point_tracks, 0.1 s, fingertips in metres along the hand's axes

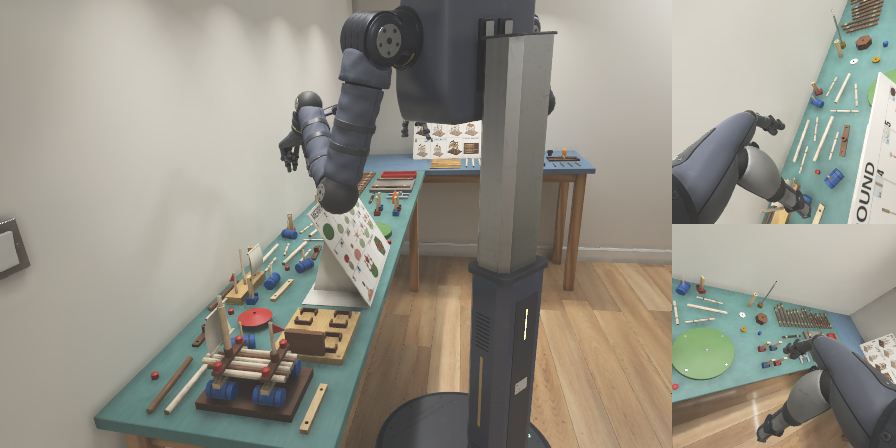R 283 -313 1590, 7 94 33, -55 -24 80, 96, tips 15 -12 123, 24 105 124, 6 106 125, -10 40 67, -22 39 60. L -104 -161 1353, 7 94 33, 55 24 -80, 96, tips 15 12 123, 24 -105 124, 6 -106 125, -10 -40 66, -22 -39 60. Base. Camera 620, -7 -94 -33
0: (414.8, 98.9, 1.551)
1: (427.1, 135.5, 1.544)
2: (404.1, 132.8, 1.637)
3 thumb: (0.015, -0.012, 0.123)
4 index: (0.024, 0.105, 0.124)
5 middle: (0.006, 0.106, 0.125)
6 ring: (-0.010, 0.040, 0.067)
7 little: (-0.022, 0.039, 0.060)
10: (296.3, 128.9, 1.313)
11: (310.1, 172.2, 1.307)
12: (291.1, 166.7, 1.399)
13 thumb: (0.015, 0.012, 0.123)
14 index: (0.024, -0.105, 0.124)
15 middle: (0.006, -0.106, 0.125)
16 ring: (-0.010, -0.040, 0.066)
17 little: (-0.022, -0.039, 0.060)
base: (0.000, 0.000, 0.000)

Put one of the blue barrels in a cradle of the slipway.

0: (414.9, 98.8, 1.550)
1: (427.2, 135.4, 1.544)
2: (404.2, 132.7, 1.636)
5 middle: (0.005, 0.106, 0.125)
7 little: (-0.021, 0.039, 0.060)
10: (296.3, 128.8, 1.312)
11: (310.2, 172.2, 1.306)
12: (291.1, 166.6, 1.399)
15 middle: (0.005, -0.106, 0.125)
16 ring: (-0.010, -0.040, 0.067)
17 little: (-0.021, -0.039, 0.060)
base: (0.000, 0.000, 0.028)
